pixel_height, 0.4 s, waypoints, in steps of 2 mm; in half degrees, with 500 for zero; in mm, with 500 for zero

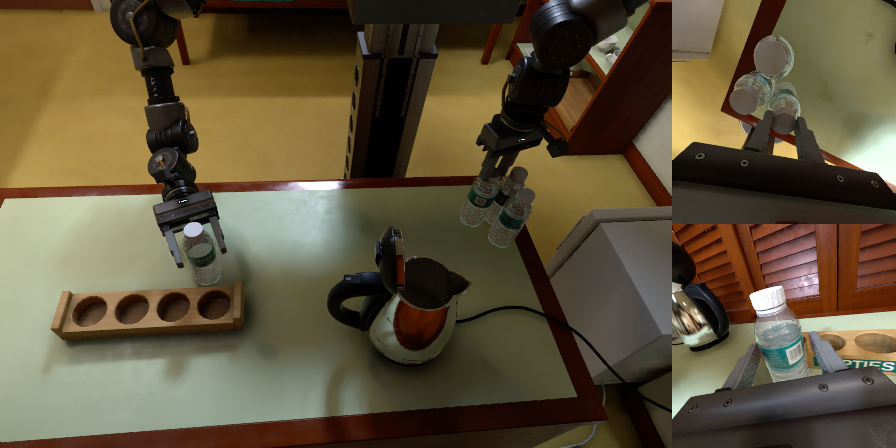R -211 686 439, 42 8 -90, -90 0 -43, 68. L 348 614 605, 0 100 1, -93 1 -38, 31. Camera 1568, 4 80 60, 100 -5 0

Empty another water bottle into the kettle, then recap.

R198248447 L493169481500500500469
